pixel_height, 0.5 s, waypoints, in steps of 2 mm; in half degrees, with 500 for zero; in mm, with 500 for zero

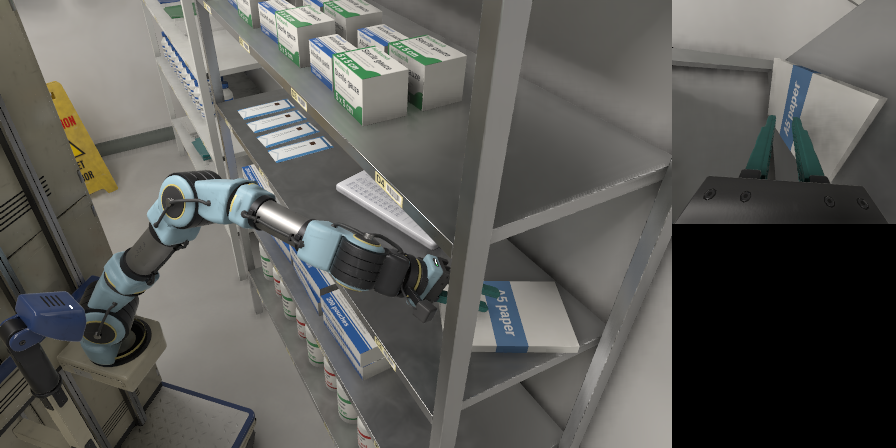R 222 664 634, 87 48 12, -47 88 -6, 24. Camera 1664, -3 62 79, 100 4 0

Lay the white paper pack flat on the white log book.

R460304493500500500499
